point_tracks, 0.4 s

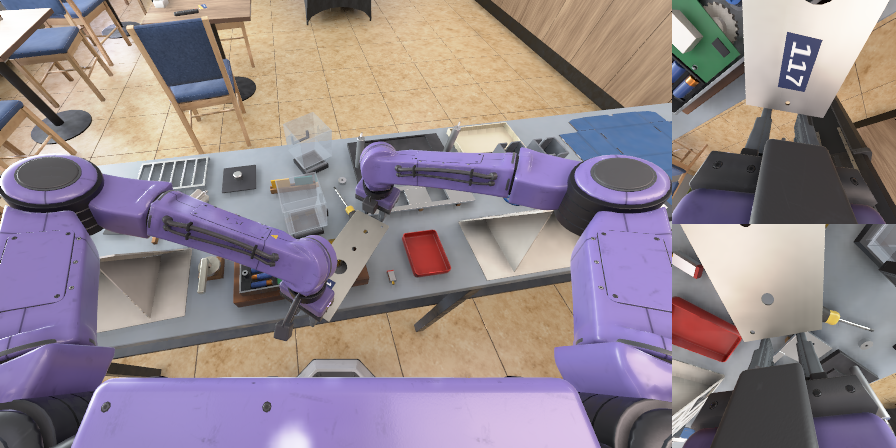R 107 -30 719, 9 43 90, -84 -45 30, 35. L -64 195 576, -9 64 76, 84 46 -29, 34. Base. Head 0 57. Camera 682, 0 -54 -84
0: (376.7, 188.0, 0.611)
1: (383.3, 216.5, 0.711)
2: (365.6, 207.7, 0.727)
10: (306.1, 287.2, 0.485)
11: (315.8, 319.3, 0.568)
12: (295.8, 305.6, 0.584)
base: (0.000, 0.000, 0.000)
head: (-0.001, 1.000)

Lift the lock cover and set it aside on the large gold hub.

0: (375.0, 192.1, 0.620)
1: (381.4, 219.9, 0.720)
2: (363.8, 211.3, 0.736)
10: (308.9, 288.3, 0.495)
11: (319.0, 319.0, 0.580)
12: (299.0, 306.0, 0.595)
head: (0.000, 0.999)
